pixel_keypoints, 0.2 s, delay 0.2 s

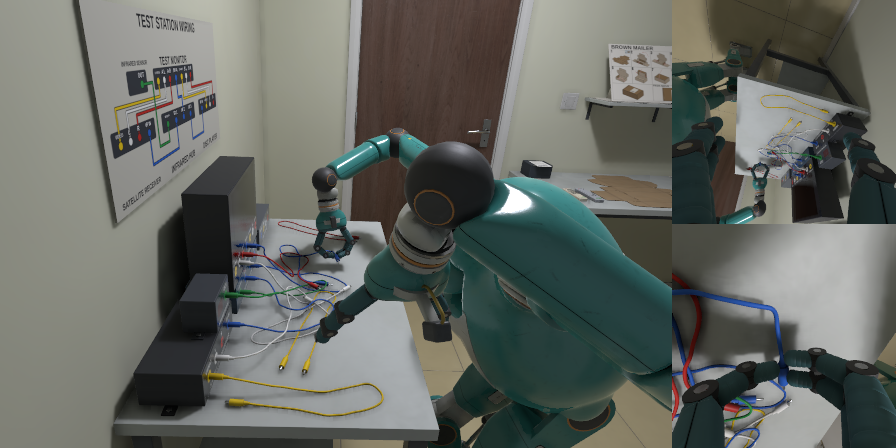R 2 100 1258, 15 96 22, 97 -19 18, 5, tips 0 -13 129, 12 8 130, -12 10 131. L 58 126 522, -15 67 73, -96 6 -26, 126, tips 0 75 145, 12 -74 147, -12 -74 147. Base. Camera 613, 4 -92 -38

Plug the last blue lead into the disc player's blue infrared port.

R485467522484525518489525512t500510494i500494496m500491495 L572564500 B500500500
